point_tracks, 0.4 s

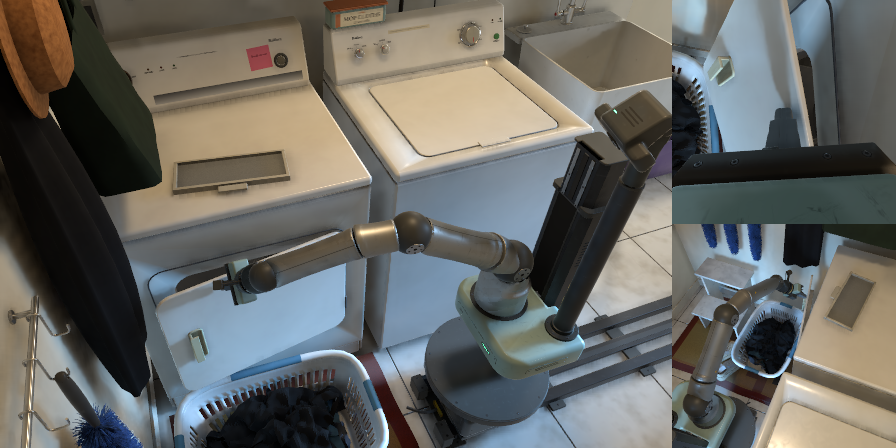R -304 169 1461, -60 20 78, -25 -97 5, 0. Base. Camera 1851, 0 -72 -69
0: (244.2, 280.0, 1.368)
1: (224.7, 288.5, 1.461)
2: (222.9, 281.4, 1.462)
base: (0.000, 0.000, 0.000)

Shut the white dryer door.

0: (239.9, 271.8, 1.389)
1: (220.9, 280.8, 1.482)
2: (219.1, 273.7, 1.483)
